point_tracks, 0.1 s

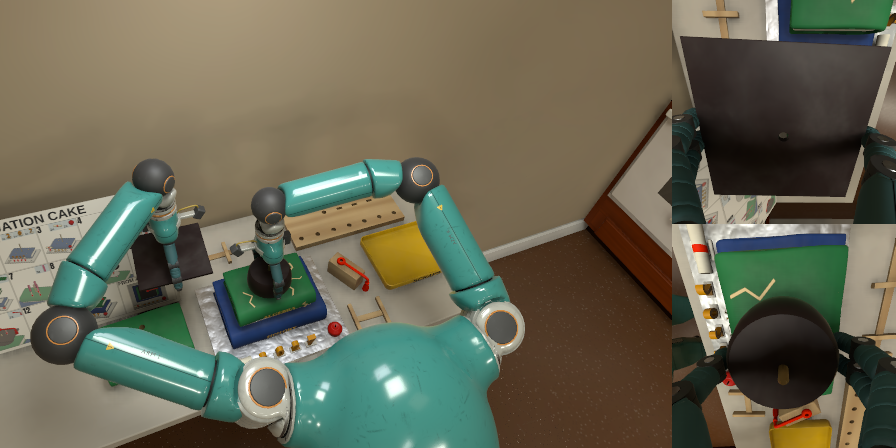R -153 113 1161, -10 64 76, -40 -73 55, 93, tips 0 -57 146, 12 52 147, -12 52 147. L -357 68 1093, -11 65 76, 37 73 -57, 126, tips 0 80 143, 12 -80 143, -12 -80 143. Base. Camera 1133, 11 -64 -76
0: (268.5, 240.5, 1.070)
1: (276.7, 292.0, 1.130)
2: (260.5, 253.6, 1.192)
3: (0.000, -0.057, 0.146)
4: (0.012, 0.052, 0.147)
5: (-0.012, 0.052, 0.147)
10: (162.0, 218.4, 1.002)
11: (176.7, 281.5, 1.051)
12: (164.4, 229.6, 1.134)
13: (0.000, 0.080, 0.143)
14: (0.012, -0.080, 0.143)
15: (-0.012, -0.080, 0.143)
base: (0.000, 0.000, 0.000)

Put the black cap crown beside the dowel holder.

0: (268.6, 233.9, 1.053)
1: (275.8, 283.9, 1.117)
2: (261.5, 250.2, 1.172)
3: (0.000, -0.048, 0.147)
4: (0.012, 0.045, 0.147)
5: (-0.012, 0.046, 0.147)
10: (162.1, 218.3, 1.001)
11: (176.7, 281.5, 1.050)
12: (164.5, 229.6, 1.134)
13: (0.000, 0.072, 0.146)
14: (0.012, -0.074, 0.145)
15: (-0.012, -0.075, 0.145)
